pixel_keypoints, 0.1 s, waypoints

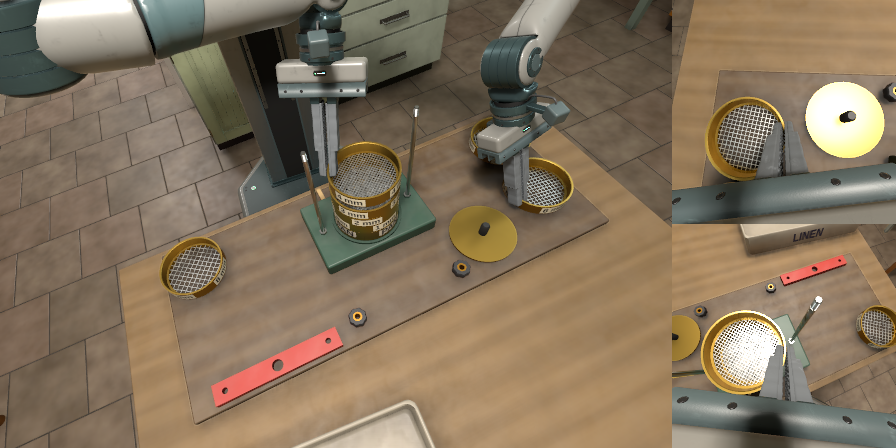R -12 -96 607, 5 85 52, -99 -4 15, 4. L 353 -53 701, 33 75 57, -81 54 -23, 4. Base. Camera 644, -10 -53 -84

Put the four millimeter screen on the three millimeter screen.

R488313516498421515487421514 L677377499676462501682454499 B499500500
